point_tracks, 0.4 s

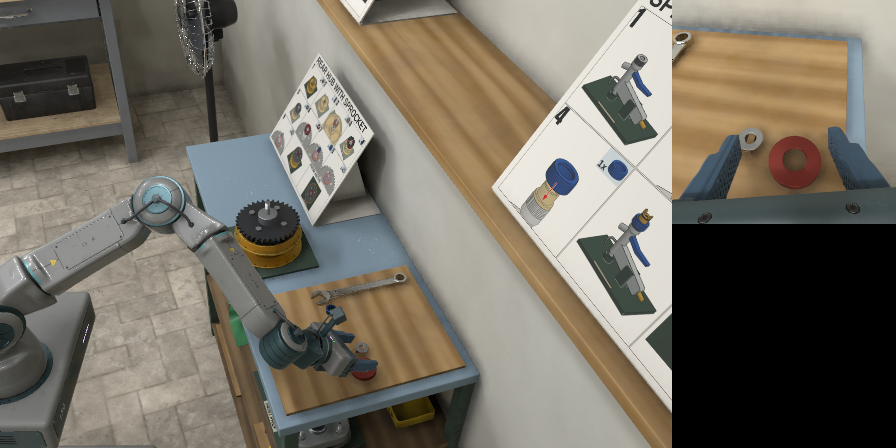R 49 262 1475, 65 18 74, 55 56 -62, 72. Base. Camera 2067, 4 -75 -66
0: (319.8, 347.3, 1.386)
1: (346.1, 335.8, 1.504)
2: (371.7, 365.8, 1.446)
base: (0.000, 0.000, 0.000)

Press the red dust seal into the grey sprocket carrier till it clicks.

0: (321.7, 352.8, 1.388)
1: (347.9, 340.8, 1.505)
2: (373.6, 370.9, 1.448)
